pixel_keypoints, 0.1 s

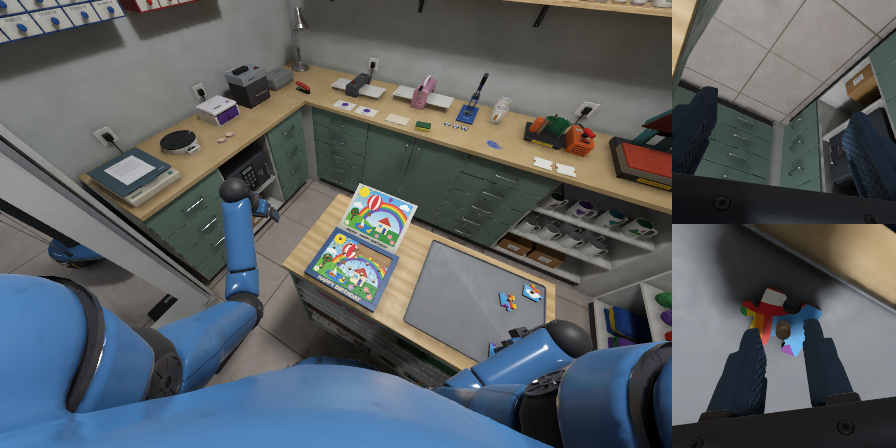R 510 385 674, 0 59 80, -99 13 -9, 30. L -270 -27 831, 4 28 96, -99 -10 7, 94. Base. Camera 822, 0 -59 -81

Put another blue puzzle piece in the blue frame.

R694680505675687504659691504 L414470500
